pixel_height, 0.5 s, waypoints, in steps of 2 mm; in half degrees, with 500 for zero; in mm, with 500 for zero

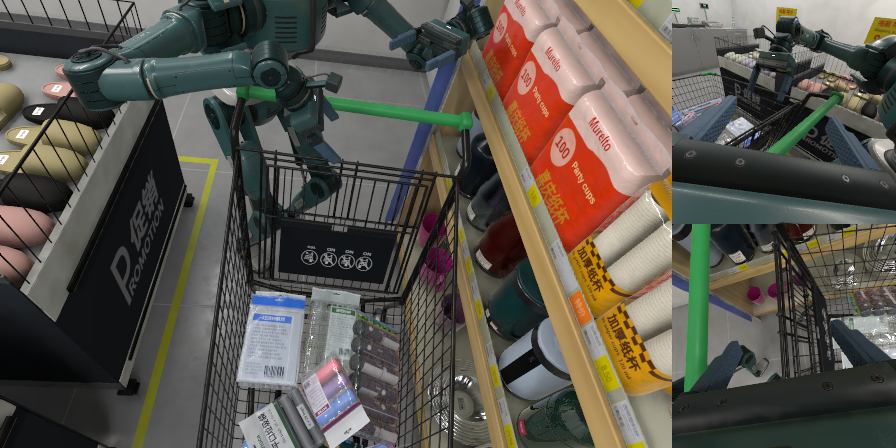R 59 541 654, 61 78 13, 5 12 -99, 110. L 224 440 836, -80 15 -57, -56 12 82, 110. Camera 1601, 9 79 61, 99 -12 0

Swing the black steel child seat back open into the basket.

R320153513508511509500 L411053580
